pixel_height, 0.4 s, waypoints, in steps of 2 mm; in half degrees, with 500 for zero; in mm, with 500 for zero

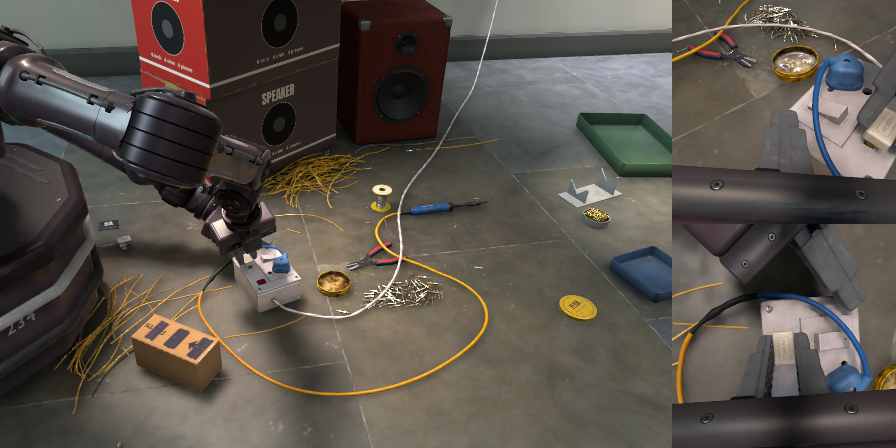R -152 716 955, -4 93 37, 86 -16 49, 17. L -121 731 1023, 86 44 -25, -36 18 -91, 0. Camera 798, 2 56 83, 100 -3 0

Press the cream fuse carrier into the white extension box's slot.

R245256039496500508484 L265242031501500501501
